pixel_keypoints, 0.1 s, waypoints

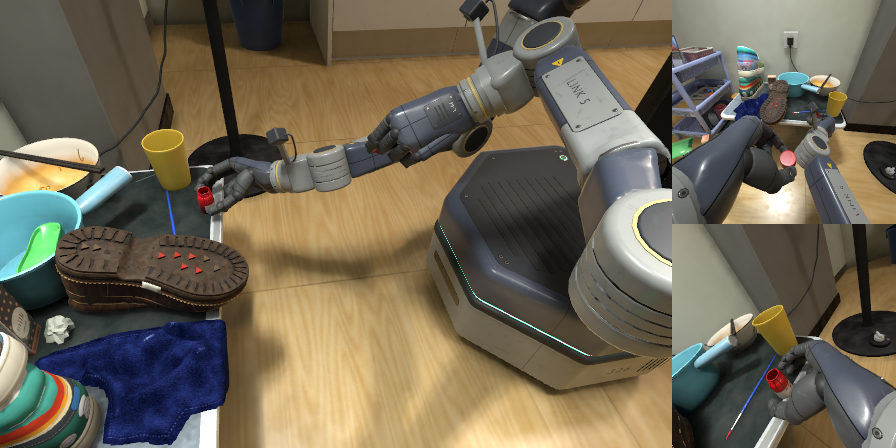R -236 -46 742, -78 62 -1, -50 -63 59, 45, tips 15 16 124, 24 77 125, 6 77 125, -10 40 66, -22 39 60. L 71 -121 604, -40 23 89, 82 -35 45, 11, tips 15 -29 124, 15 -65 125, 6 -45 63, -10 -43 56, -22 -42 51. Camera 794, 3 -70 -71

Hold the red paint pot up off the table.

R423402499377473506369450492t500512500i500489500m500489500r500500500l500500500 L593322499550378495541383503t501482494i503519494m500500500r500500500l500500500
